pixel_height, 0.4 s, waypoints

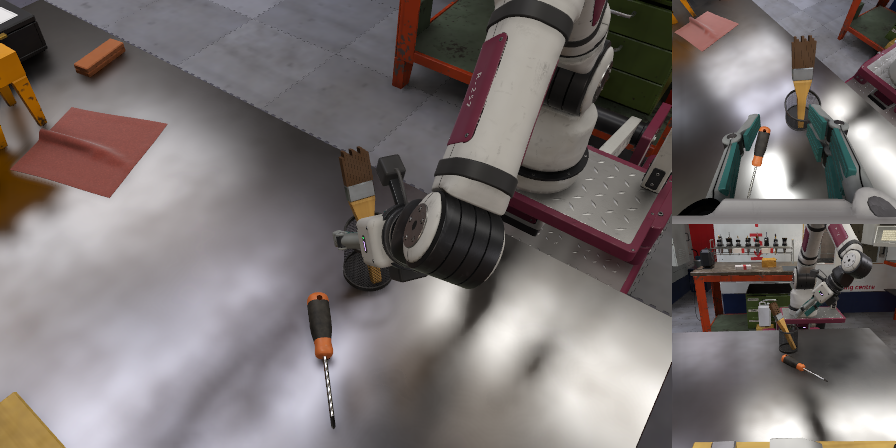R 44 567 488, -24 72 65, 95 4 31, 60. Camera 764, 0 75 66, 100 0 0

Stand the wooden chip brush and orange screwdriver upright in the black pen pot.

R338260150449509487500
